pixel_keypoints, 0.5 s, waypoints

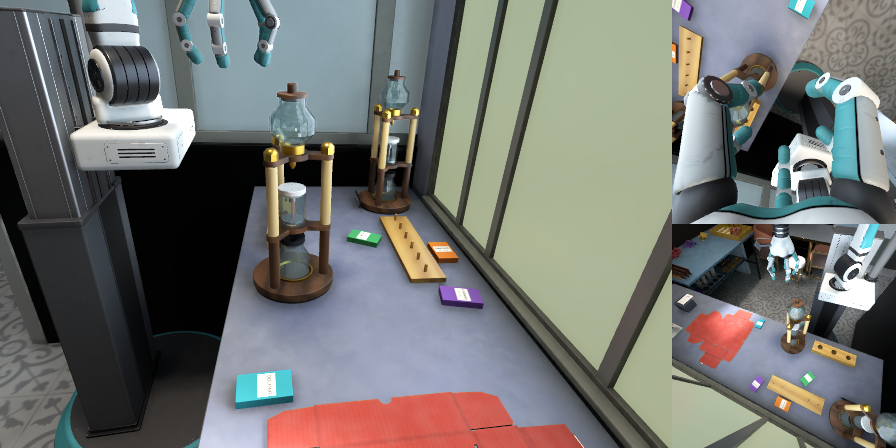R -161 -263 602, -3 89 45, -94 -18 29, 89, tips 0 -53 147, 50 -17 147, 31 43 146, -31 43 146, -50 -16 147. Base. Camera 531, 4 -90 -43

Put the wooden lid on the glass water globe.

R365120439406253431346245454t500500500i500500500m500501500r500500500l500500500 B500500500
